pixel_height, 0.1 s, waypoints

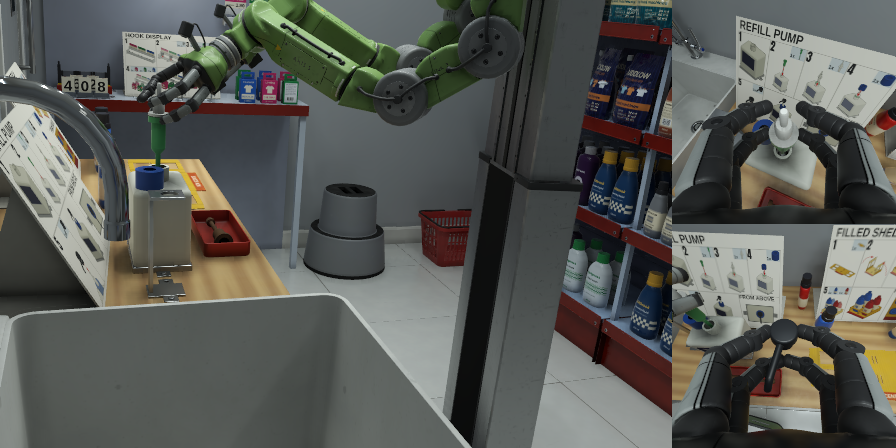R -270 184 1462, -70 64 -30, -39 0 92, 23, tips 19 -19 146, 18 20 146, -18 5 141, -18 -5 141. L -299 208 1233, -63 57 -52, -63 0 77, 25, tips 18 20 147, 18 -20 146, -18 -23 147, -18 22 147. Base. Camera 490, 3 31 95, 100 -8 0

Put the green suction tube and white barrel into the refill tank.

R196079306500500500486t500537478i498452469m500469479r500531479 L154135230500500500501t500500500i500500500m500522492r500478492 B500499500
